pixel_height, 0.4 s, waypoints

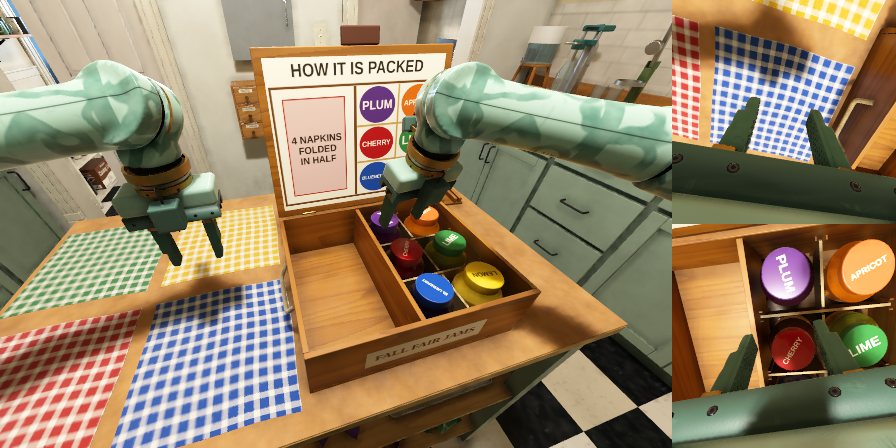R 119 276 376, -11 97 24, 92 1 38, 60. L -217 281 286, -1 100 1, 95 1 30, 50. Base. Head 0 38. Camera 437, 0 62 79, 100 0 0

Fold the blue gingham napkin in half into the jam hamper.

R370238161493503497495 L200260137500501500500 B500500500 E501500
